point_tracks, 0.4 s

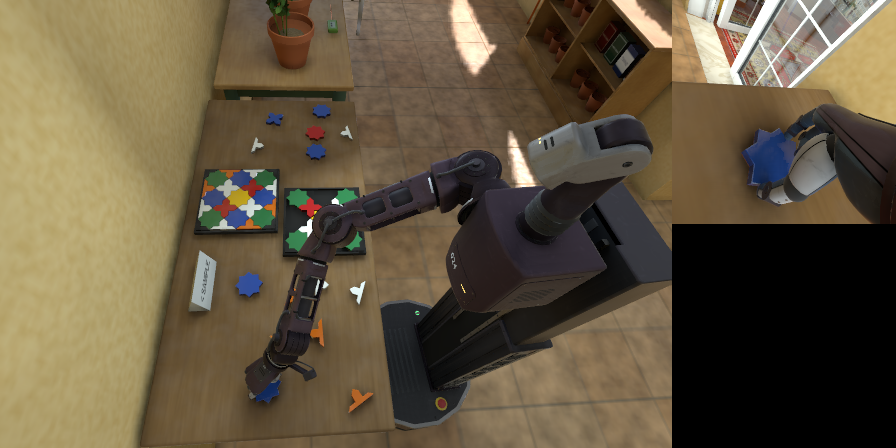R -174 400 875, -6 53 85, -79 50 -37, 37, tips 13 6 105, 14 73 105, 5 37 59, -8 34 53, -18 33 48. Base. Camera 979, 6 -53 -85
0: (258.6, 377.0, 0.773)
1: (274.2, 377.1, 0.885)
2: (254.5, 392.4, 0.864)
3: (0.013, 0.006, 0.105)
4: (0.014, 0.073, 0.105)
5: (0.005, 0.037, 0.059)
6: (-0.008, 0.034, 0.053)
7: (-0.018, 0.033, 0.048)
base: (0.000, 0.000, 0.000)

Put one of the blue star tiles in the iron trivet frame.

0: (260.0, 367.5, 0.759)
1: (273.3, 370.9, 0.868)
2: (258.3, 382.1, 0.853)
3: (0.014, 0.021, 0.104)
4: (0.014, 0.057, 0.104)
5: (0.005, 0.037, 0.055)
6: (-0.008, 0.034, 0.051)
7: (-0.017, 0.033, 0.045)
